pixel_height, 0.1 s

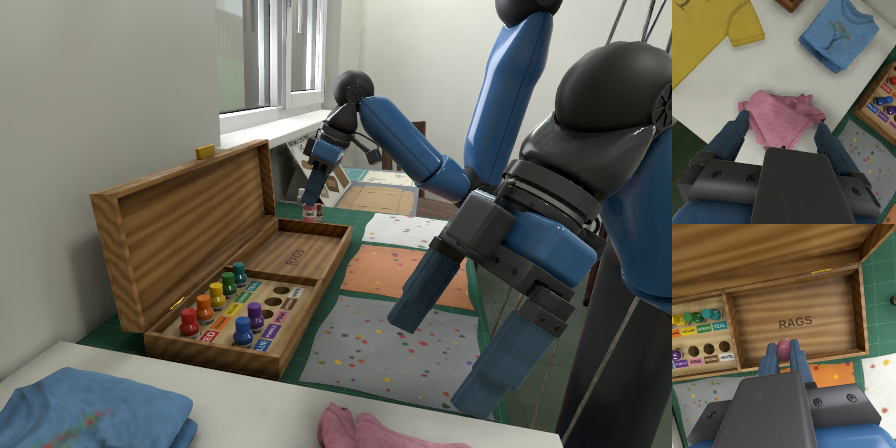R -41 234 844, -34 94 7, 20 -1 98, 19. L 87 196 280, -50 85 -16, -30 0 95, 94. Base. Camera 391, 1 33 95, 100 -4 0

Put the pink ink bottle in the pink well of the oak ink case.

R302202157499496500495 L436350195 B500500500
